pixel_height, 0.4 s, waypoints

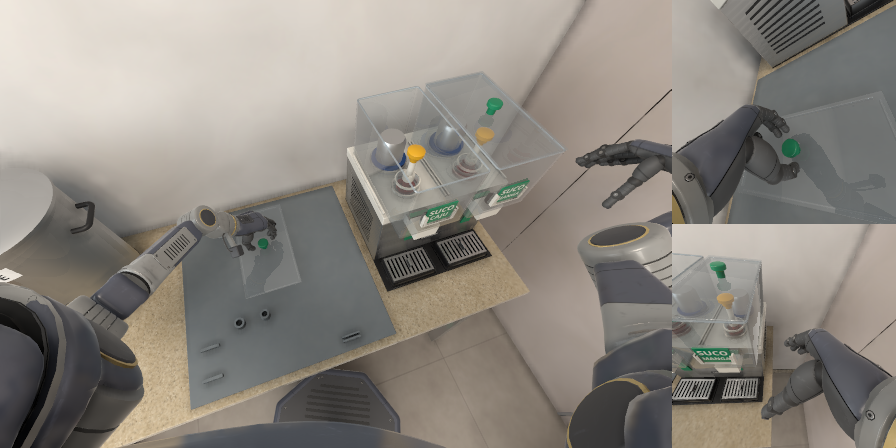R 545 463 405, -50 87 1, 2 0 100, 96, tips 15 -12 123, 21 106 124, 4 106 125, -13 107 122, -28 104 102. L -226 770 432, 0 100 1, -73 0 -68, 50, tips 15 -14 124, 24 -79 125, 6 -79 125, -10 -40 66, -22 -39 60. Base. Head 6 57. Camera 819, 0 84 54, 100 0 0

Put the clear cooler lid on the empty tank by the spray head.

R595179356 L261241042500500500499t500500500i500500500m500500500r500500500l500500500 B500500500
